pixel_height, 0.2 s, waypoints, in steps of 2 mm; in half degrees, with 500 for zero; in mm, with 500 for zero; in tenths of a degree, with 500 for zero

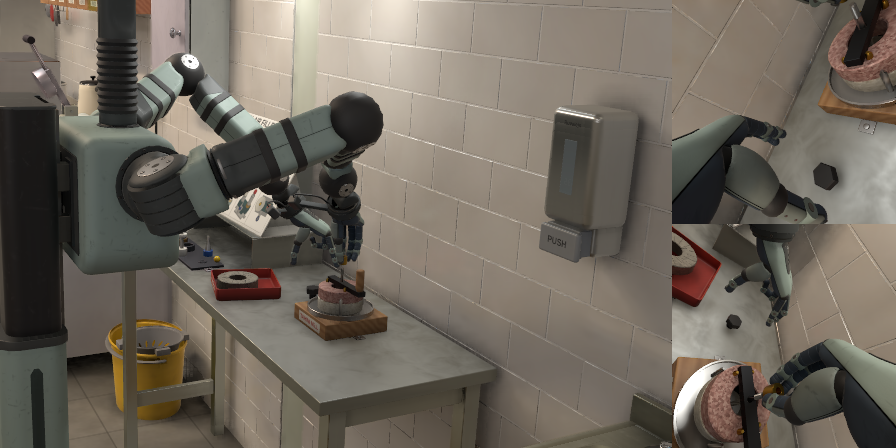R 35 502 1695, 1 100 0, 28 0 96, 9, tips 12 28 104, 17 49 105, 3 49 105, -10 45 102. L -20 560 1848, 0 100 -1, -100 0 -7, 81, tips 12 6 104, 20 -87 105, 5 -88 105, -9 -34 56. Base. Camera 1394, 1 25 97, 100 -5 0

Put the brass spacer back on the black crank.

R341258443502500497491t501509498i500495499m501497499r500500500 L314260417500500500479t500486501i500510500m500511501r500500500 B500500500
